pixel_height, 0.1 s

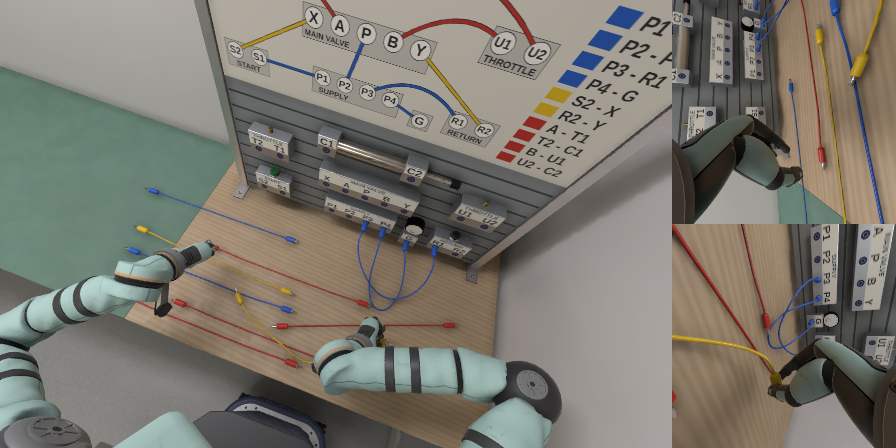R 183 745 123, 55 82 -15, 26 1 97, 2, tips 13 30 104, 13 52 106, 6 38 55. L -248 707 311, -30 82 49, -85 0 -53, 13, tips 13 -22 104, 13 -59 106, 5 -37 62. Base. Camera 809, 9 86 50, 99 -11 0

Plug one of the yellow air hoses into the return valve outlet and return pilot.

R379340063500500500498t501507498i501492498m500500500 L198250102500500500501t500500500i500500499m500500500 B500500500
